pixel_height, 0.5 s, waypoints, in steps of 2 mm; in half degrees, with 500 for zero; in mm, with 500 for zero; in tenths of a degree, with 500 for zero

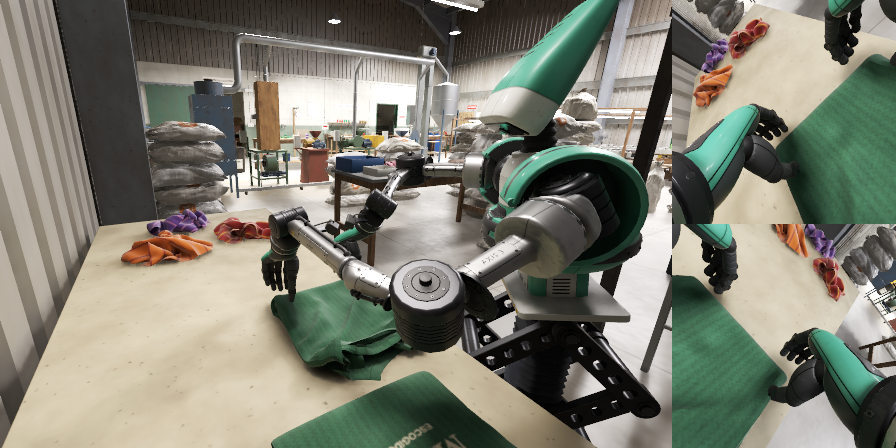R 32 387 835, 4 100 -4, -76 6 65, 52, tips 15 13 125, 21 80 125, 4 80 125, -13 80 121, -28 83 109. L -113 391 724, 3 100 -7, 37 -7 -92, 51, tips 15 -14 124, 21 -80 125, 4 -80 125, -13 -81 122, -27 -83 109. Base. Camera 1268, 0 29 96, 100 -1 0

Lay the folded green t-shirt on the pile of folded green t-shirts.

R344281422500500500501t500500500i500500501m500500500r500500500l500500500 L286301421500500500501t500500500i500500500m500500500r500501500l500500500 B500500500
